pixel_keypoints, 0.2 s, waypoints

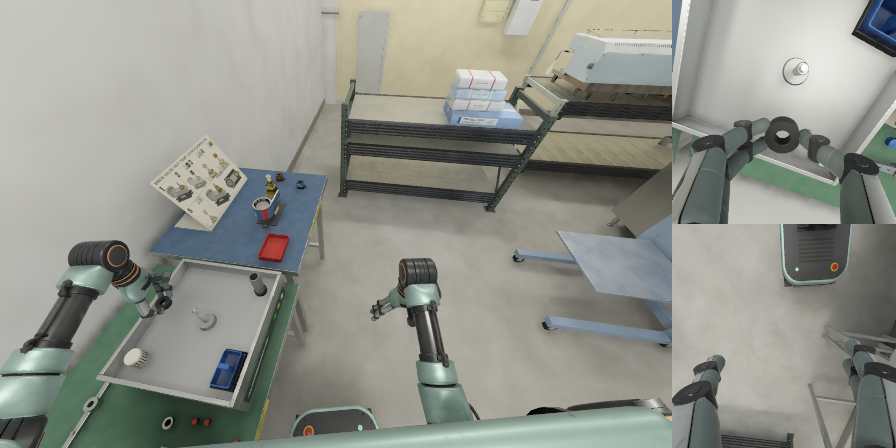R 190 273 709, 0 68 74, -100 5 -5, 126, tips 0 -75 146, 12 74 147, -12 74 147. L -506 228 665, 0 67 74, 21 72 -66, 29, tips 0 23 145, 12 -23 146, -12 -23 146. Base. Camera 1661, 0 -68 -73

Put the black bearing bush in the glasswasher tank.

R569603502583627502537631502 L300585502325623509328607494t500488496i500510497m500511497 B476494503
